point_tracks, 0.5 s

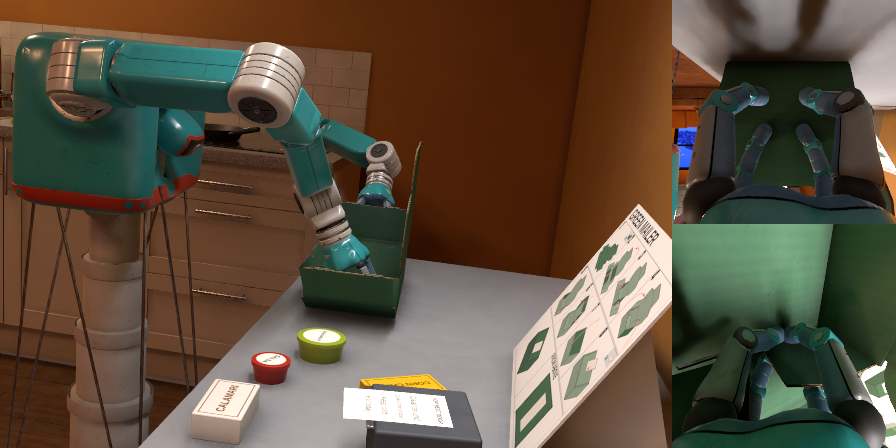R 53 143 1360, 40 91 12, 53 -12 -84, 3, tips 0 -7 122, 7 0 122, 0 9 122, -8 0 123. L 71 25 1624, -18 80 -58, 72 51 48, 42, tips 0 28 123, 28 0 123, 0 -27 123, -27 0 123. Base. Camera 433, 9 -97 -21
0: (337.8, 242.6, 1.345)
1: (361.4, 303.7, 1.369)
2: (368.7, 303.3, 1.350)
3: (0.000, -0.007, 0.122)
4: (0.007, 0.000, 0.122)
5: (0.000, 0.009, 0.122)
6: (-0.008, 0.000, 0.123)
10: (376.7, 191.3, 1.694)
11: (378.4, 242.1, 1.639)
12: (358.2, 227.6, 1.610)
13: (0.000, 0.028, 0.123)
14: (0.028, 0.000, 0.123)
15: (0.000, -0.027, 0.123)
16: (-0.027, 0.000, 0.123)
base: (0.000, 0.000, 0.000)

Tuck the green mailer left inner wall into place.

0: (334.6, 246.2, 1.345)
1: (361.5, 306.3, 1.367)
2: (367.7, 305.6, 1.350)
3: (0.000, 0.001, 0.118)
4: (-0.004, 0.000, 0.115)
5: (-0.001, -0.003, 0.116)
6: (0.005, 0.000, 0.116)
10: (375.5, 190.5, 1.635)
11: (377.5, 245.9, 1.595)
12: (356.0, 233.1, 1.562)
13: (0.000, 0.027, 0.123)
15: (0.000, -0.028, 0.123)
16: (-0.028, 0.000, 0.123)
